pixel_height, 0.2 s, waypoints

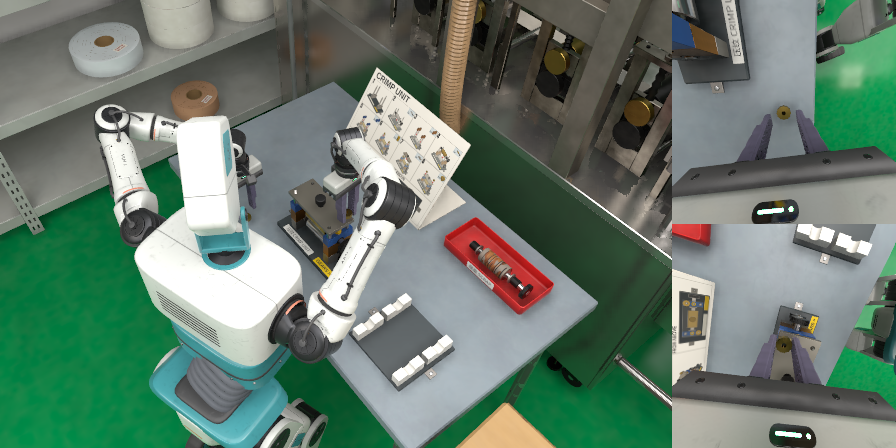R 34 1245 1064, 0 100 0, -72 0 -70, 28. L -262 1370 1189, 0 100 0, -74 0 -67, 45. Base. Camera 1422, 0 77 64, 100 0 0

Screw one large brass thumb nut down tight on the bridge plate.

R346213178500501500510 L244208052500502500500 B500500500
